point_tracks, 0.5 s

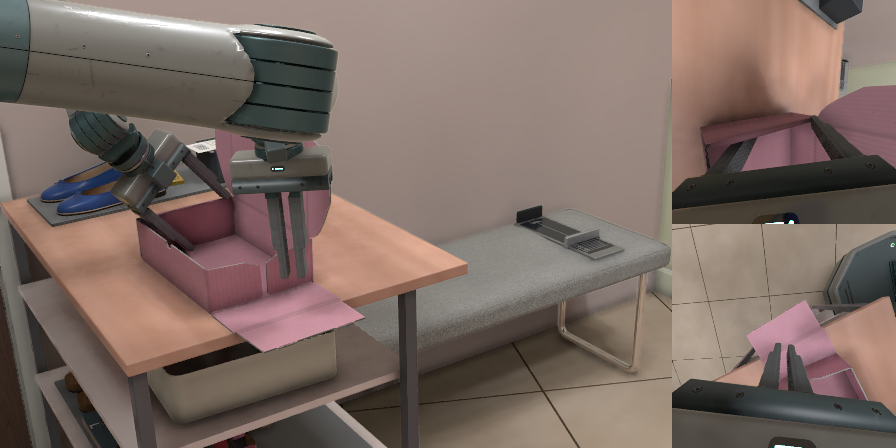R -59 60 1266, 9 93 36, -99 5 13, 12. L -225 -10 1561, 52 54 67, 53 -81 24, 98. Base. Camera 1331, -5 -93 -36
0: (282.4, 184.5, 1.223)
1: (303.4, 265.9, 1.264)
2: (280.9, 266.8, 1.268)
10: (157.3, 176.9, 1.481)
11: (222.3, 189.2, 1.575)
12: (183.3, 245.3, 1.546)
base: (0.000, 0.000, 0.000)

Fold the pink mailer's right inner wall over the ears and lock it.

0: (302.3, 210.3, 1.202)
1: (321.6, 291.7, 1.246)
2: (299.2, 296.2, 1.238)
10: (157.9, 180.0, 1.484)
11: (222.0, 194.8, 1.579)
12: (181.6, 249.5, 1.548)
